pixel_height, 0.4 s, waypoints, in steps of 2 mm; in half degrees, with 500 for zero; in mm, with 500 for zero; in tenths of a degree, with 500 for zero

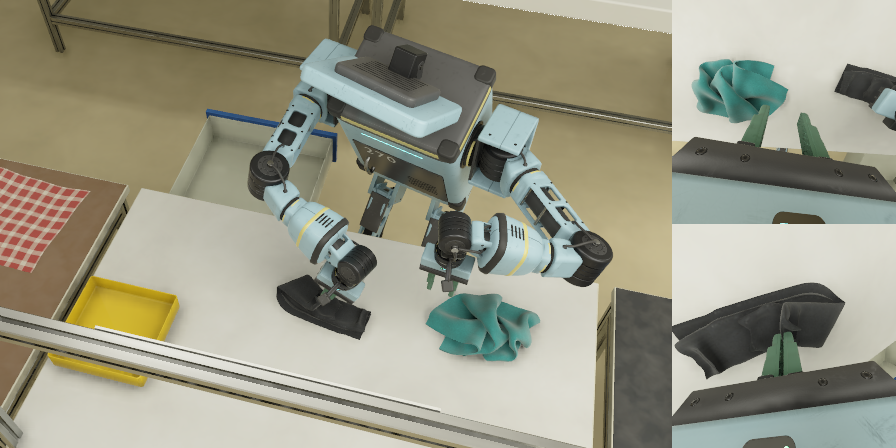R -6 1571 980, -35 92 16, -84 -38 38, 2. L 262 1414 908, -1 100 0, -93 -1 37, 40. Base. Camera 2446, 1 79 61, 100 -1 0

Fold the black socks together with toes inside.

R327301433501494504534 L440286516 B500500500
